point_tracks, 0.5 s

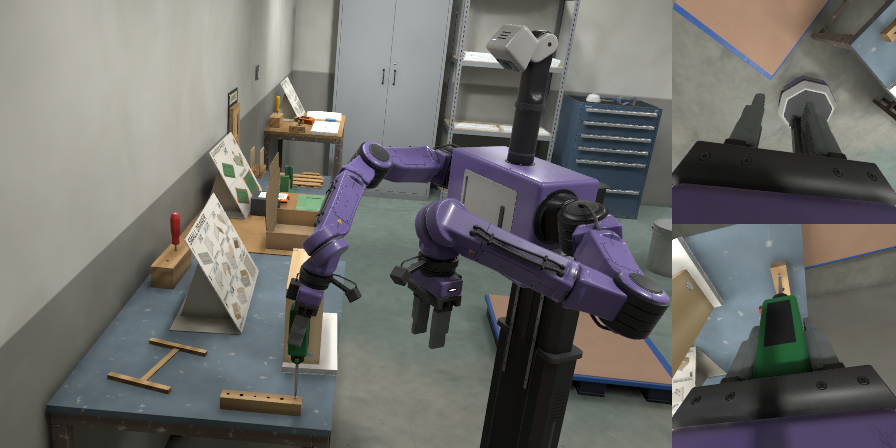R -83 231 1379, -30 90 32, -5 32 -94, 46. L 165 196 1164, -7 94 32, -44 -32 84, 45. Base. Camera 878, 7 -94 -33
0: (312.0, 282.9, 1.340)
1: (297.4, 324.6, 1.410)
2: (294.1, 339.7, 1.348)
10: (435.4, 271.1, 1.125)
11: (417.1, 324.4, 1.191)
12: (437.6, 341.3, 1.136)
base: (0.000, 0.000, 0.000)

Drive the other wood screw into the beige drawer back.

0: (312.2, 284.7, 1.342)
1: (297.3, 327.4, 1.408)
2: (294.5, 340.2, 1.355)
10: (435.6, 270.9, 1.125)
11: (417.3, 324.3, 1.191)
12: (437.7, 341.1, 1.136)
